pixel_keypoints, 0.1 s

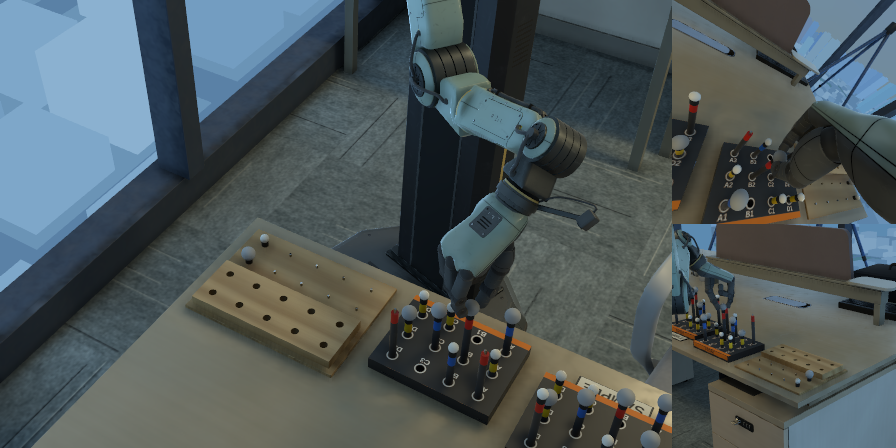R 201 117 1406, -5 75 66, -84 33 -43, 7, tips 21 37 148, 21 74 150, 8 54 76, -13 52 67. Camera 1204, 0 -73 -68

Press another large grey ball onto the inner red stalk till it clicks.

R645528501638613499628620502t500504498i500496498m500499501r500500500
